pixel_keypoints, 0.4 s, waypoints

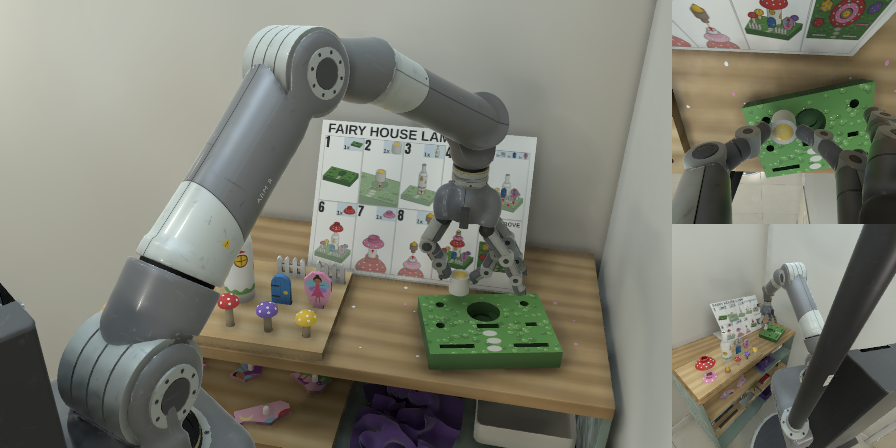R 220 81 1296, 0 87 50, 97 11 -21, 30, tips 0 -28 176, 30 103 173, 0 25 178, -30 103 173. Camera 828, 0 -86 -50

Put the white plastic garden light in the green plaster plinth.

R656503486638589486659593489t500515495i500492503m500479492r500492503
